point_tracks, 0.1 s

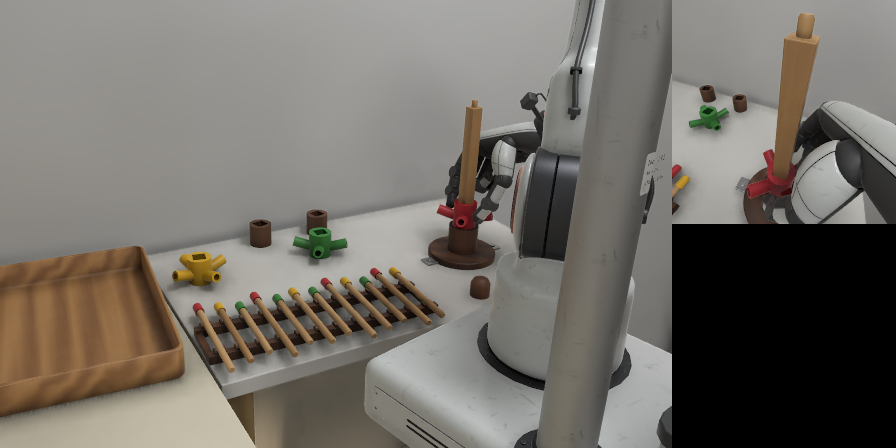R 242 -34 1370, -42 90 14, -48 -35 81, 37, tips 21 26 176, 21 107 178, 9 62 104, -14 57 92, -31 56 82. Base. Camera 617, 2 -92 -40
0: (494.1, 145.7, 1.354)
1: (474.8, 209.6, 1.347)
2: (455.8, 199.6, 1.393)
3: (0.021, 0.026, 0.176)
4: (0.021, 0.107, 0.178)
5: (0.009, 0.062, 0.104)
6: (-0.014, 0.057, 0.092)
7: (-0.031, 0.056, 0.082)
base: (0.000, 0.000, 0.000)

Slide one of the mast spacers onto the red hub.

0: (494.0, 145.7, 1.354)
1: (474.9, 209.7, 1.347)
2: (455.7, 199.5, 1.394)
4: (0.021, 0.106, 0.178)
6: (-0.014, 0.057, 0.094)
7: (-0.030, 0.056, 0.084)
